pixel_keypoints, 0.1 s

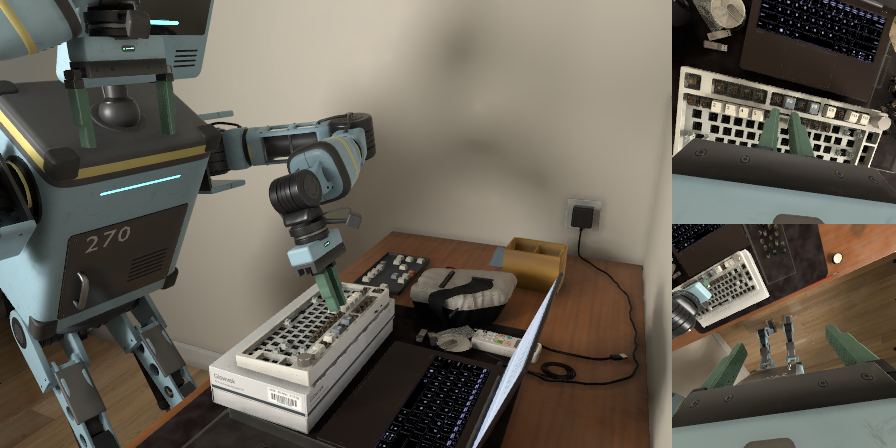R -278 -125 735, 3 95 31, -61 26 -75, 110. L 0 139 972, 34 93 13, -46 29 -84, 15. Base. Camera 1319, -2 -95 -31

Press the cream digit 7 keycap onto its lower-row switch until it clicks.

L476525501496622504503613499 B500500500
